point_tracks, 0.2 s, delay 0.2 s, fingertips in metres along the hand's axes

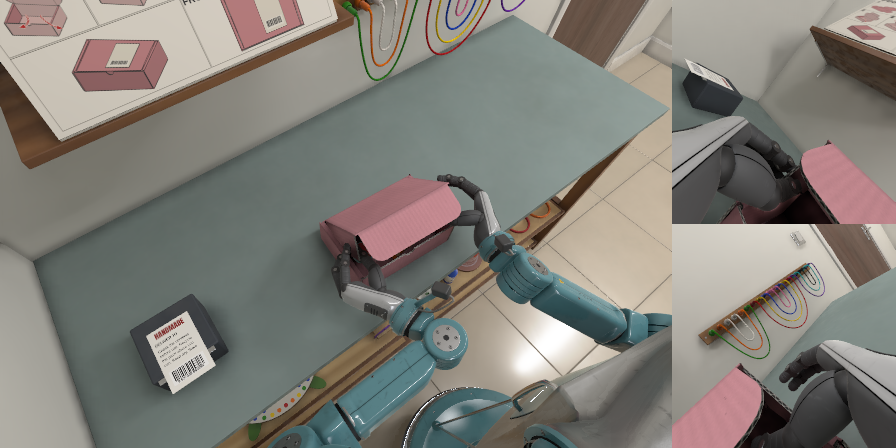R 200 -56 783, -87 -32 37, 47 -76 45, 68, tips 15 6 124, 21 88 125, 4 88 125. L 30 52 720, -19 -76 62, 98 -18 9, 0, tips 17 -40 124, 23 -54 126, 4 -55 125. Base. Camera 1547, -2 -52 -86
0: (496.8, 213.7, 0.739)
1: (427.4, 211.6, 0.763)
2: (442.6, 179.7, 0.803)
3 thumb: (0.015, 0.006, 0.124)
4 index: (0.021, 0.088, 0.125)
5 middle: (0.004, 0.088, 0.125)
10: (367.4, 309.6, 0.645)
11: (356.8, 250.1, 0.721)
12: (346.1, 252.1, 0.719)
13 thumb: (0.017, -0.040, 0.124)
14 index: (0.023, -0.054, 0.126)
15 middle: (0.004, -0.055, 0.125)
base: (0.000, 0.000, 0.000)

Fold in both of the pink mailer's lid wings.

0: (512.3, 220.3, 0.726)
1: (441.2, 220.4, 0.747)
2: (454.3, 186.8, 0.788)
10: (367.1, 310.0, 0.646)
11: (357.0, 250.7, 0.723)
12: (346.4, 252.6, 0.721)
13 thumb: (0.016, -0.061, 0.115)
14 index: (0.019, -0.037, 0.118)
15 middle: (0.004, -0.051, 0.123)
